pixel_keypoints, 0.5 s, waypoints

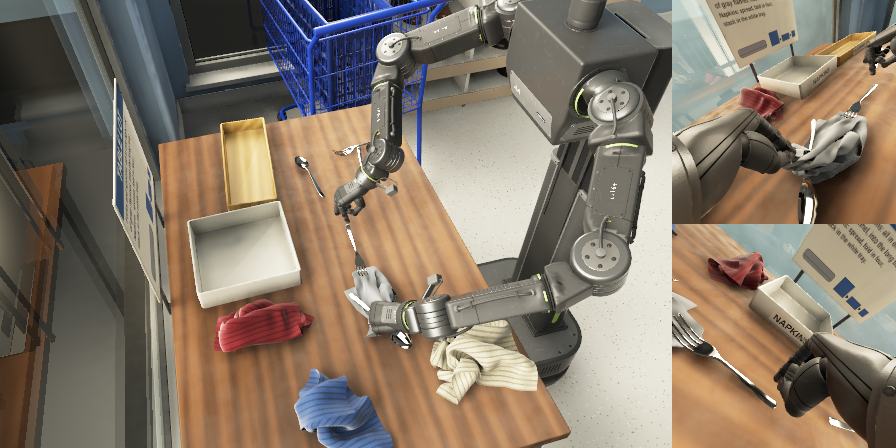R 31 -12 1430, 0 73 68, -97 17 -18, 0, tips 17 37 68, 15 40 105, 5 36 62, -9 34 55, -19 32 51. L 107 197 1190, 9 30 95, 98 12 -13, 0, tips 13 -37 103, 18 -42 105, 4 -39 106, -11 -38 102, -23 -39 91. Base. Camera 1906, -3 -67 -74

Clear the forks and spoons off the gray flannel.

R520480461525531464517534464t500500500i500499500m500500500r500500500l500500500 L548621500553635500543633500t502485494i498513494m501507496r500499500l500500500 B500500500
